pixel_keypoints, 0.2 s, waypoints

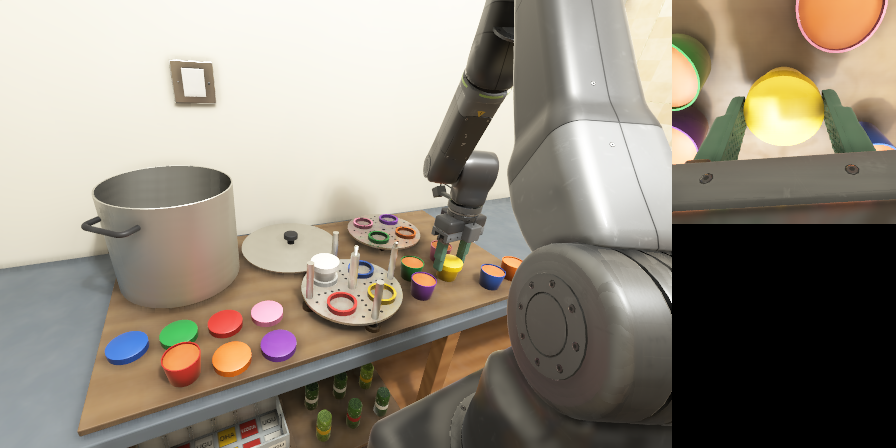R 265 89 745, -7 89 45, 89 -15 43, 58. Base. Camera 451, 7 -89 -45

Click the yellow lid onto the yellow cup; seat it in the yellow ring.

R627465478603541483623533476 B500500500
